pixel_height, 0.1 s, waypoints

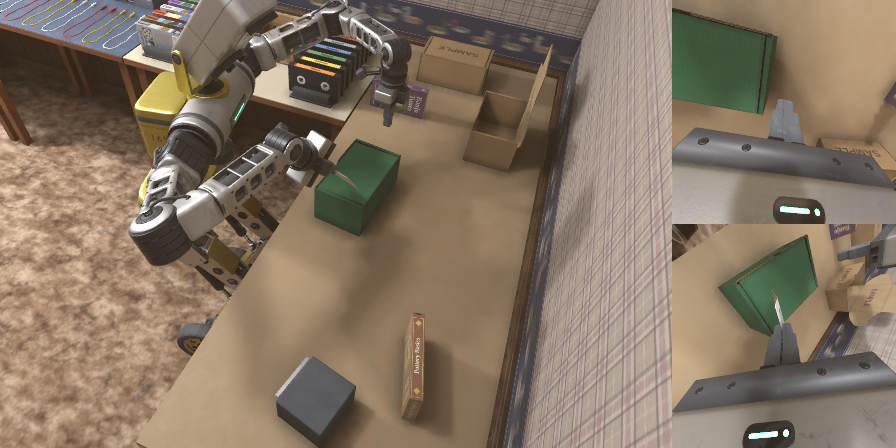R 22 774 853, 47 72 51, 49 -70 52, 0. L 179 826 1109, 2 100 -1, 49 0 87, 0. Base. Camera 1009, 3 75 66, 100 -4 0

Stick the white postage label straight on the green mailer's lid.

R348149235501491500500 L386120183500499500500 B500500500
